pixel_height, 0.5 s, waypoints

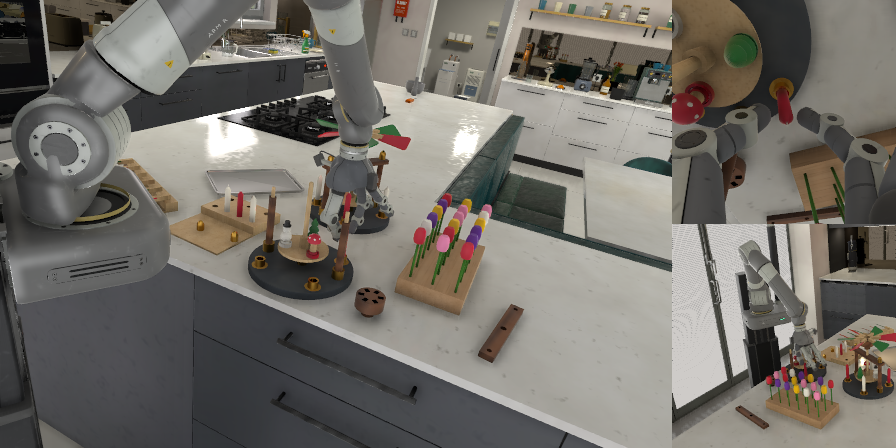R 86 463 963, 6 100 6, 67 -8 74, 26, tips 0 -25 176, 30 124 158, 0 23 178, -30 124 157. Base. Camera 569, 6 43 90, 99 -14 0

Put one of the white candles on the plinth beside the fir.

R342185200500500500501t500500500i500501499m500500500r500500500 B500500501
